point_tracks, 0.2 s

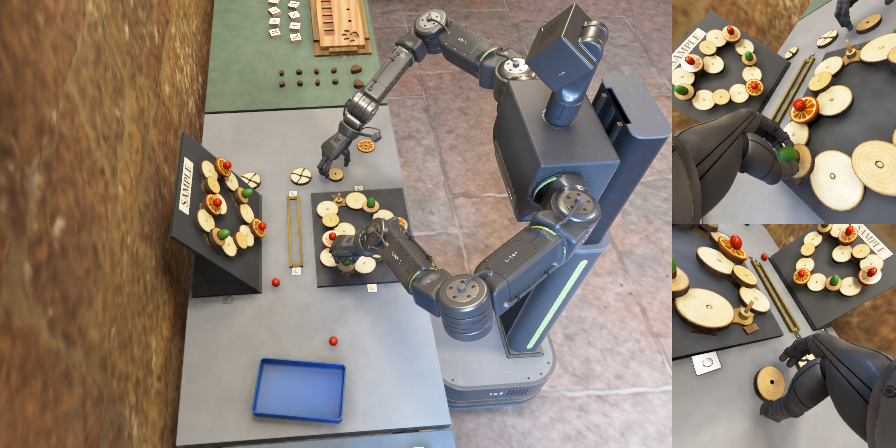R 0 -160 1655, -1 60 80, -82 45 -34, 59, tips 13 3 104, 20 75 106, 5 75 105, -8 34 55, -18 33 50. L 27 88 1433, -1 60 80, 90 34 -25, 16, tips 12 -24 104, 20 -53 105, 5 -54 105, -9 -35 47, -18 -35 43. Base. Camera 1259, 1 -60 -80
0: (335.2, 138.4, 1.559)
1: (345.9, 162.3, 1.669)
2: (323.6, 173.6, 1.642)
3: (0.013, 0.003, 0.104)
4: (0.020, 0.075, 0.106)
5: (0.005, 0.075, 0.105)
6: (-0.008, 0.034, 0.055)
7: (-0.018, 0.033, 0.050)
10: (346.8, 229.7, 1.337)
11: (352.2, 260.4, 1.429)
12: (339.2, 255.2, 1.438)
13: (0.012, -0.024, 0.104)
14: (0.020, -0.053, 0.105)
15: (0.005, -0.054, 0.105)
16: (-0.009, -0.035, 0.047)
17: (-0.018, -0.035, 0.043)
base: (0.000, 0.000, 0.000)

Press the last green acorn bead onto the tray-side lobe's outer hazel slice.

10: (346.7, 231.0, 1.340)
11: (349.5, 260.4, 1.434)
12: (341.8, 257.4, 1.439)
13: (0.015, -0.042, 0.099)
14: (0.018, -0.043, 0.102)
15: (0.005, -0.044, 0.102)
